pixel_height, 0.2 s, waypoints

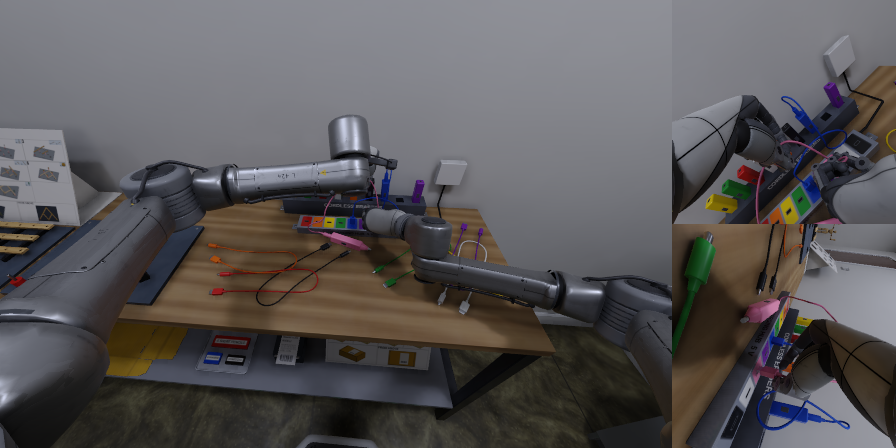R 122 487 560, 12 48 87, -99 -4 16, 7, tips 16 34 134, 17 67 136, 7 47 81, -11 44 71. L 86 377 576, 5 98 17, -33 17 -93, 0, tips 19 -46 122, 20 -56 124, 7 -48 68, -11 -47 60. Base. Head 4 42. Camera 558, 0 68 74, 100 0 0

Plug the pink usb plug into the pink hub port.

R376217071500500500501t500500500i500500500m500499500r500500500 L366183180t502484492i504517489m500500501r500500500 B500500500 E500500
